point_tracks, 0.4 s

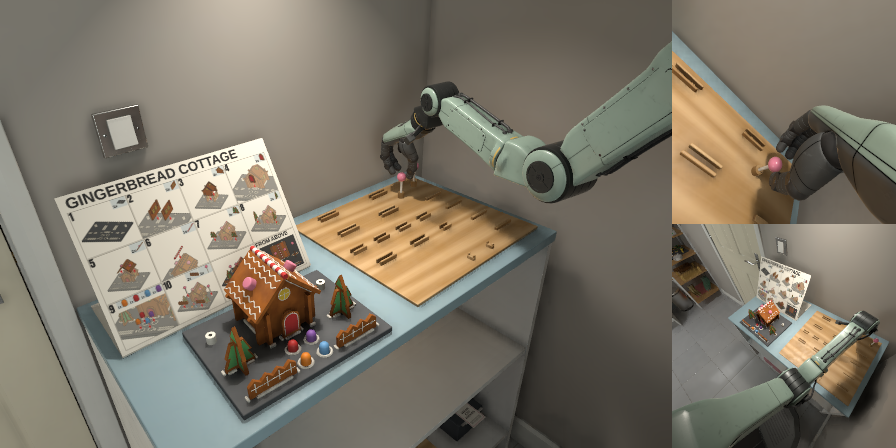R 178 -145 1320, 17 76 63, -66 -39 64, 33, tips 20 30 149, 30 82 150, 8 82 149, -13 49 80. Camera 631, -4 -87 -50
0: (397.2, 130.1, 1.245)
1: (408.5, 172.4, 1.303)
2: (393.8, 166.0, 1.338)
3: (0.020, 0.030, 0.149)
4: (0.030, 0.082, 0.150)
5: (0.008, 0.082, 0.149)
6: (-0.013, 0.049, 0.080)

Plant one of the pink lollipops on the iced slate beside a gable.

0: (396.4, 135.1, 1.250)
1: (407.2, 177.2, 1.308)
2: (392.5, 170.6, 1.343)
4: (0.031, 0.082, 0.150)
5: (0.008, 0.082, 0.150)
6: (-0.013, 0.048, 0.080)
